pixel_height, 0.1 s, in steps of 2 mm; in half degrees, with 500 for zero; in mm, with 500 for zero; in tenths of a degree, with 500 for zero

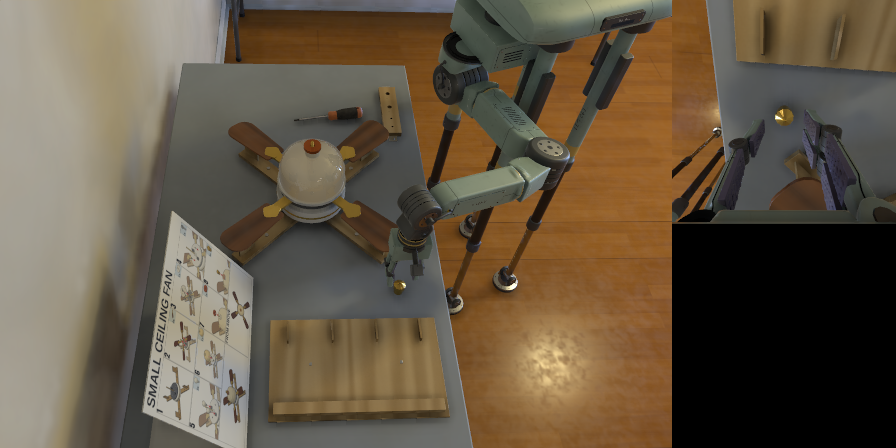R 214 1184 768, 0 100 0, -99 0 -11, 48. Base. Camera 2042, 4 79 61, 100 -5 0

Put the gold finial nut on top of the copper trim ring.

R401274426500500500500
